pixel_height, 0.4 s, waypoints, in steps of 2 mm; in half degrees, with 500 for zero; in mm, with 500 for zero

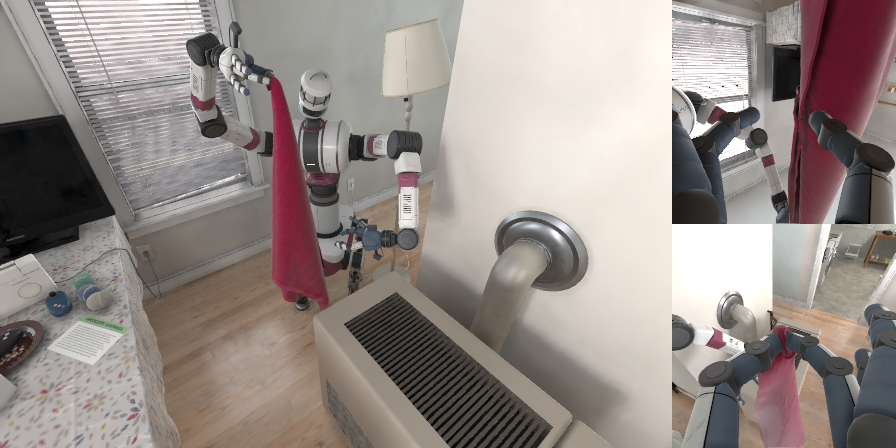R -177 146 852, 81 26 -53, -51 -13 -85, 0, tips 0 -10 144, 23 78 145, 0 6 147, -23 78 145. L 2 675 872, -94 19 29, -30 -3 -95, 46, tips 0 33 145, 23 -100 131, 0 -30 147, -23 -102 129. Camera 1615, -2 57 82, 100 3 0

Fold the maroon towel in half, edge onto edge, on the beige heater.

R267078735500500500500t500527484i500500500m500456464r500500500 L334233471510496524501t500500500i500497497m500499500r500500500
